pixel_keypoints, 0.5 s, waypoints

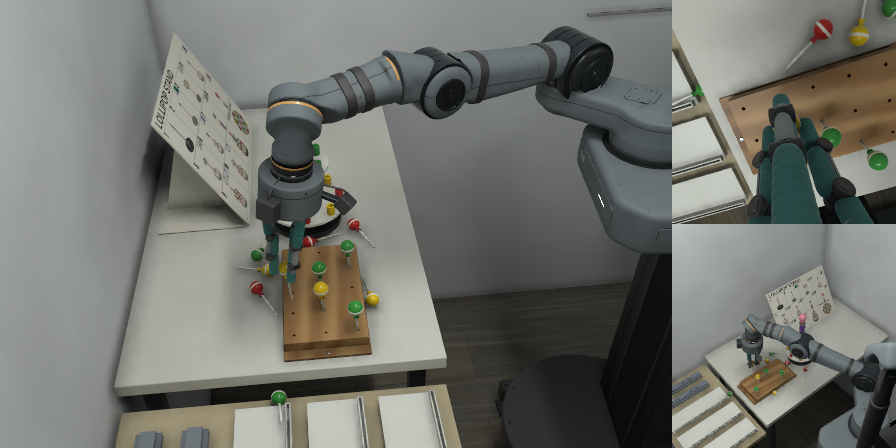R -84 73 1145, -9 77 63, -50 -58 64, 24. Base. Camera 906, -4 -77 -63

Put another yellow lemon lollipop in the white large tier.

R443409558441497561443477558 B500500500
